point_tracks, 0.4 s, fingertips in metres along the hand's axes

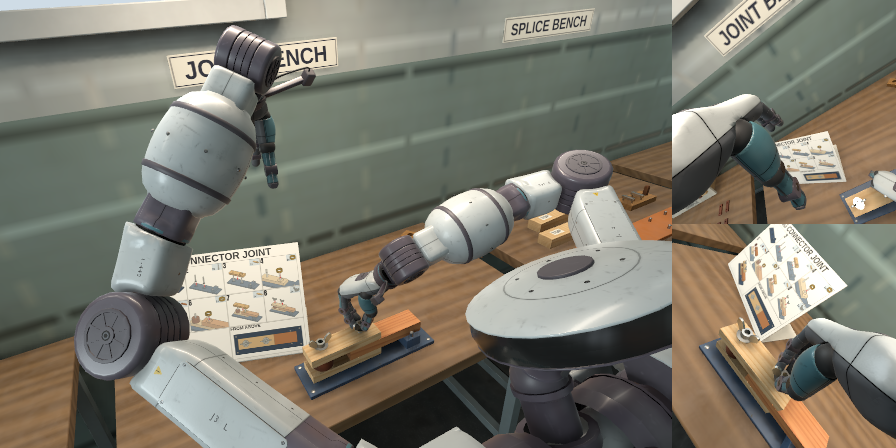R 60 246 1036, 9 86 51, -77 -26 58, 10, tips 22 44 153, 33 71 154, 9 77 154. L -155 -113 851, 7 88 47, 45 40 -80, 119, tips 21 14 152, 30 -130 154, 6 -130 154. Base. Camera 1702, -7 -88 -48
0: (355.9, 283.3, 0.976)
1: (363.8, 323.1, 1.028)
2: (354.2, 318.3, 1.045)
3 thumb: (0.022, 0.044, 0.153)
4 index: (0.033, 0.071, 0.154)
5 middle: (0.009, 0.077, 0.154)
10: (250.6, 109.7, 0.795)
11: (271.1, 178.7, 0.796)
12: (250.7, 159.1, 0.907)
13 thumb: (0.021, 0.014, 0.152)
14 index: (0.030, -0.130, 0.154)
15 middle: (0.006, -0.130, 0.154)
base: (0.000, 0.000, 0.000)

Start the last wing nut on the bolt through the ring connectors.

0: (355.7, 282.5, 0.975)
1: (362.0, 321.7, 1.030)
2: (355.6, 318.4, 1.042)
3 thumb: (0.021, 0.051, 0.151)
4 index: (0.033, 0.068, 0.153)
5 middle: (0.009, 0.072, 0.152)
10: (250.4, 109.7, 0.795)
11: (270.9, 178.7, 0.796)
12: (250.5, 159.1, 0.907)
